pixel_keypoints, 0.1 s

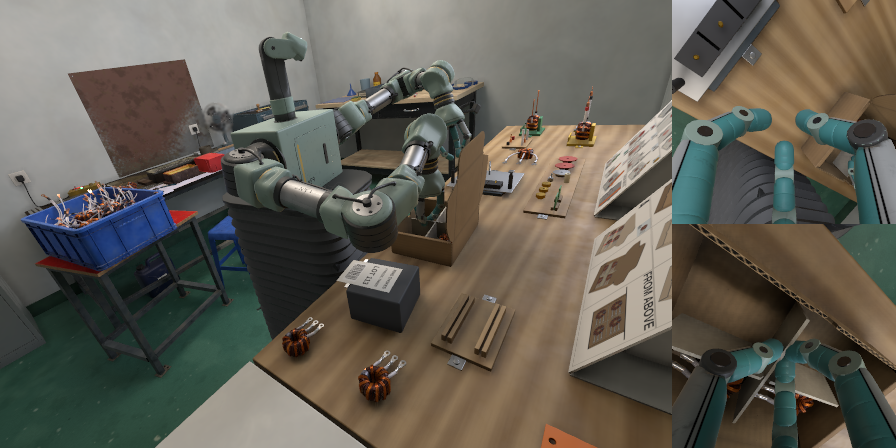R 242 -13 857, 16 81 56, 49 -56 67, 1, tips 0 -10 147, 7 5 146, -6 4 146. L 379 -220 993, 29 95 12, 47 -3 -88, 25, tips 0 20 147, 18 -10 146, -18 -10 147. Base. Camera 472, -16 -88 -46

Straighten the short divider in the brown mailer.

R589432502588493506590489499t500509495i491493493m510493494 L610337500626391496612397504t500500500i500500500m500500500 B500500500
